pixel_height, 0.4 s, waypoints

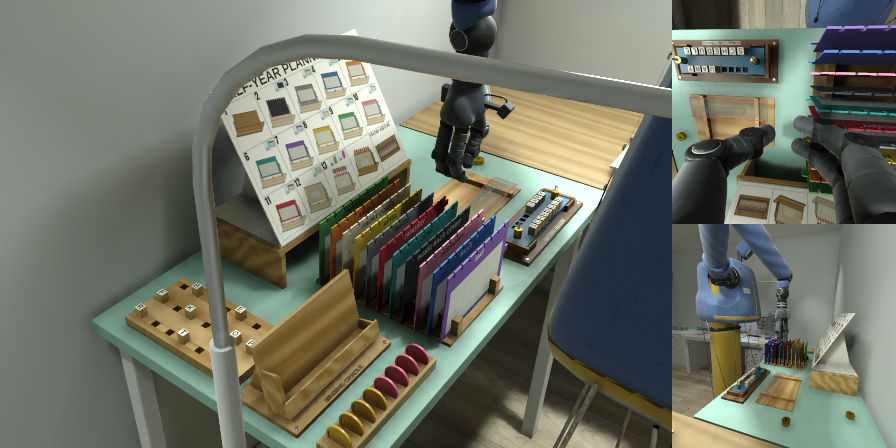R 234 658 1183, 4 99 11, -63 11 -77, 20, tips 0 -22 176, 15 20 178, -15 20 178. Base. Camera 856, 0 56 83, 100 0 0

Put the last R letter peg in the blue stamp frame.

R409178200497431500499t500500500i500499500m500499500 B500500501
